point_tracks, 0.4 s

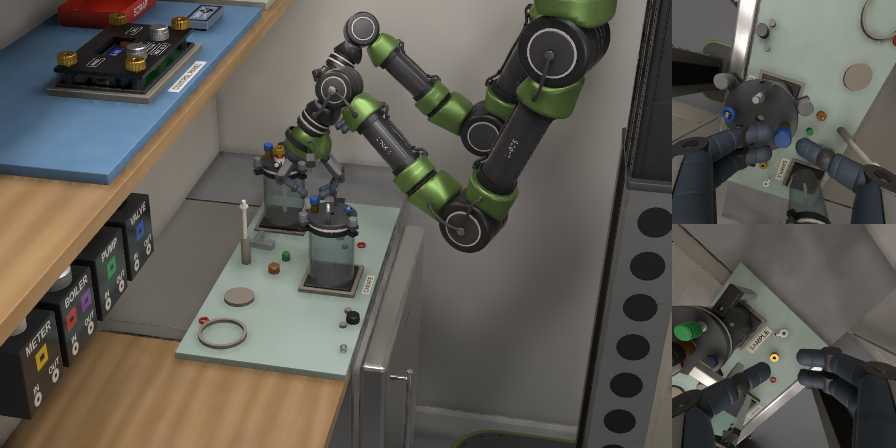R -4 -201 2224, 0 87 49, 81 -28 51, 24, tips 0 -21 129, 12 20 130, -12 20 131. L -44 -53 1965, 9 87 48, -100 7 4, 21, tips 0 20 130, 12 -18 131, -12 -18 131. Base. Camera 1117, 0 -87 -49
0: (333.4, 81.5, 2.166)
1: (325.0, 134.8, 2.213)
2: (341.3, 130.1, 2.236)
3: (0.000, -0.021, 0.129)
4: (0.012, 0.020, 0.130)
5: (-0.012, 0.020, 0.131)
10: (306.6, 140.3, 1.907)
11: (302.3, 197.0, 1.966)
12: (323.2, 195.4, 1.964)
13: (0.000, 0.020, 0.130)
14: (0.012, -0.018, 0.131)
15: (-0.012, -0.018, 0.131)
base: (0.000, 0.000, 0.000)

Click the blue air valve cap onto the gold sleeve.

0: (333.4, 81.5, 2.166)
1: (325.1, 134.9, 2.213)
2: (341.3, 130.1, 2.236)
10: (310.7, 137.6, 1.904)
11: (306.3, 194.4, 1.963)
12: (327.4, 192.8, 1.961)
15: (-0.012, -0.019, 0.131)
